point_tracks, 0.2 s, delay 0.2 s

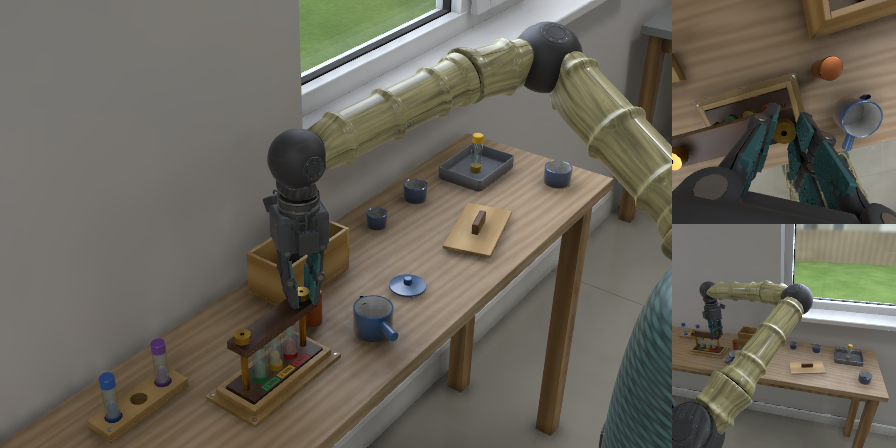R -55 102 1486, 1 85 52, 94 -18 28, 22. Camera 1001, -1 -85 -52
0: (298.3, 222.6, 1.423)
1: (287.4, 290.1, 1.480)
2: (312.9, 284.8, 1.492)

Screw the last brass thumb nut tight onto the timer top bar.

0: (298.2, 222.8, 1.423)
1: (284.6, 283.2, 1.496)
2: (316.0, 291.6, 1.476)
